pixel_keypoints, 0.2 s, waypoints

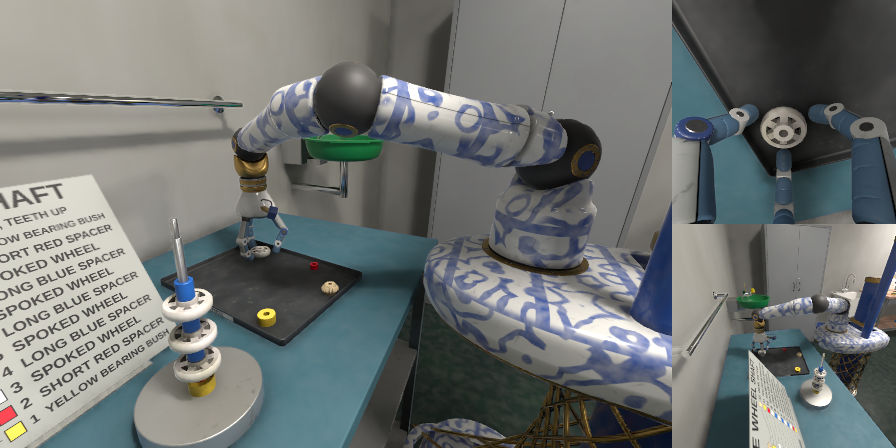R -187 62 769, 1 94 33, -99 5 -11, 60, tips 0 -38 147, 32 19 147, -33 19 146. Base. Camera 338, 1 -94 -34

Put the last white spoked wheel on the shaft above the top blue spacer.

R419465499438535499409536500t500506500i495497500m504498500 B501500500
